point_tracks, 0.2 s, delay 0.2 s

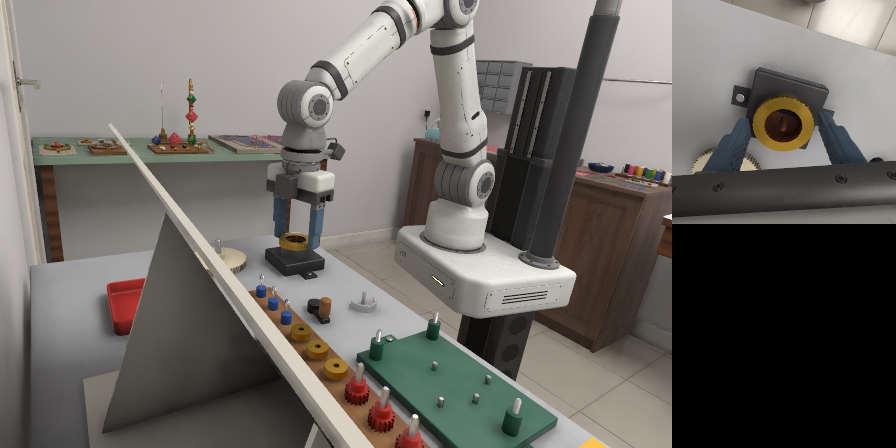R -70 21 750, -9 94 32, 81 26 -53, 66. Camera 323, 10 -94 -32
0: (299.9, 167.6, 0.711)
1: (277.2, 228.3, 0.773)
2: (314.6, 241.9, 0.727)

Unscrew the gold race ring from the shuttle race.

0: (299.9, 168.0, 0.711)
1: (285.5, 231.6, 0.763)
2: (305.5, 239.0, 0.738)
